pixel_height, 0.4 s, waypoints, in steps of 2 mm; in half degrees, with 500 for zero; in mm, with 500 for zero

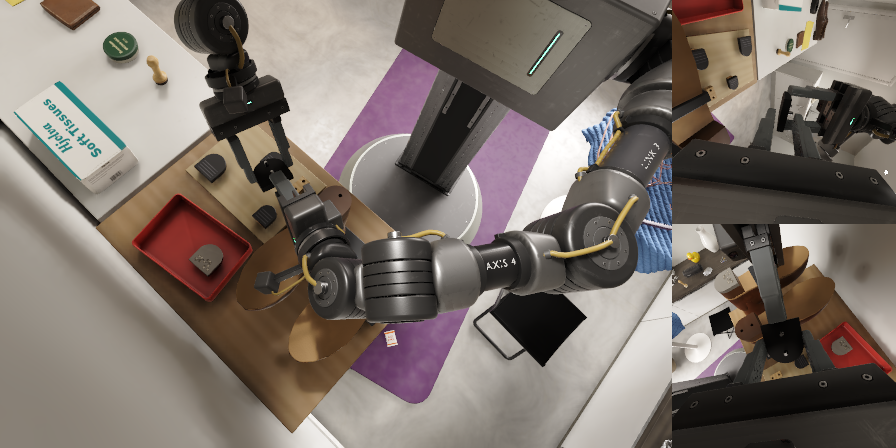R -65 599 304, 31 77 -55, -87 0 -48, 50. L -44 593 266, -44 41 80, -20 -91 36, 24. Camera 1686, 6 94 33, 100 -6 0

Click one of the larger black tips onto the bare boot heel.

R267165544500500500491 L278184544500500500500
